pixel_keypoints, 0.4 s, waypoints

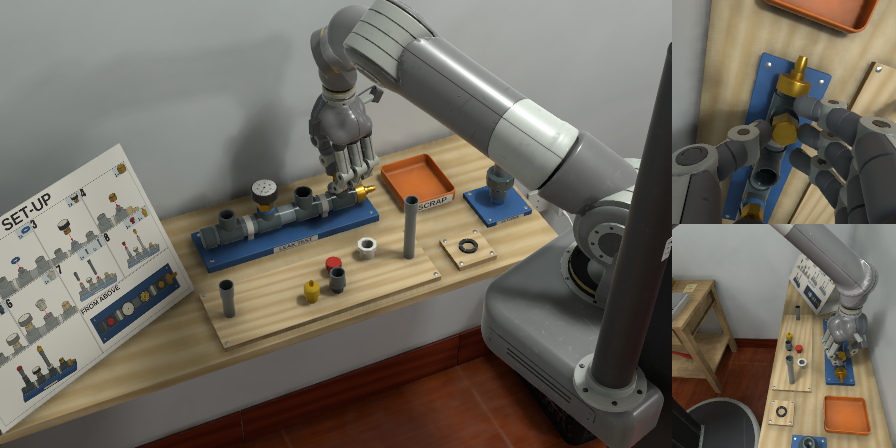R 7 -98 2004, 1 73 68, 62 53 -57, 24, tips 0 -24 176, 30 18 177, 0 23 178, -30 17 177. Base. Camera 1395, -1 -73 -68

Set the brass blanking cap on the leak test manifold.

R502347500495413501512432500t500498500i500502500m500502500r500501500 B500500500
